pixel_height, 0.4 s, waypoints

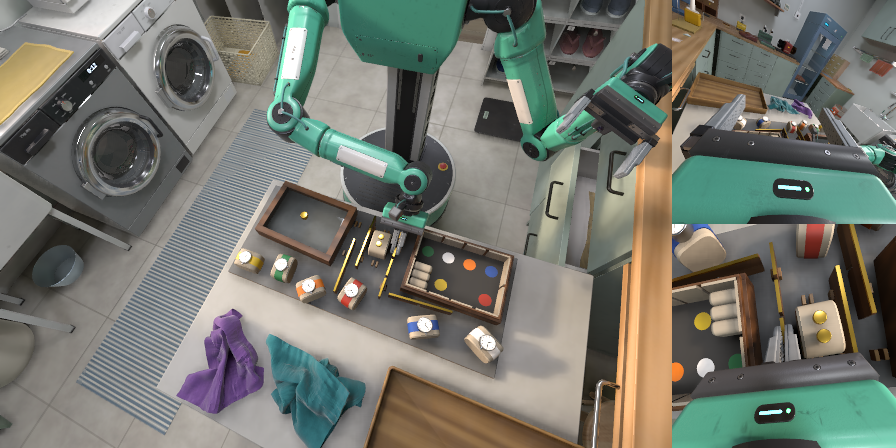R 68 842 328, -23 79 -57, -92 0 38, 4. L 387 488 359, -69 7 -72, -71 -27 65, 110. Camera 884, -10 89 44, 99 12 0

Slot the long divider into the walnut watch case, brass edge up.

R395247052500500500497 L593147396500500500500
